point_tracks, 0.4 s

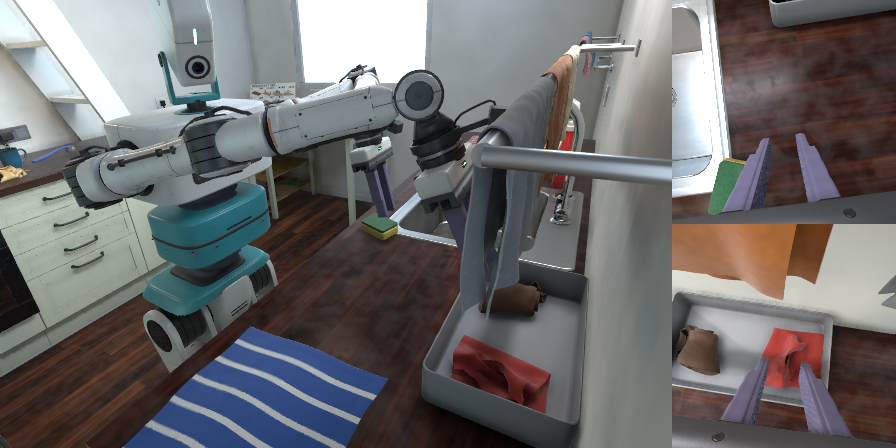R 218 57 572, 43 87 24, -50 45 -74, 40. L 125 -37 970, 28 91 30, -52 41 -75, 32. Base. Camera 1444, -6 -90 -44
0: (454.3, 188.8, 0.544)
1: (487.7, 251.7, 0.594)
2: (478.8, 272.9, 0.550)
10: (373.2, 161.7, 0.934)
11: (380.6, 212.1, 0.951)
12: (389.5, 204.2, 0.990)
base: (0.000, 0.000, 0.000)

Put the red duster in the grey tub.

0: (453.5, 198.1, 0.548)
1: (486.9, 259.8, 0.598)
2: (477.9, 281.5, 0.554)
10: (373.2, 161.7, 0.934)
11: (380.6, 212.1, 0.950)
12: (389.5, 204.2, 0.990)
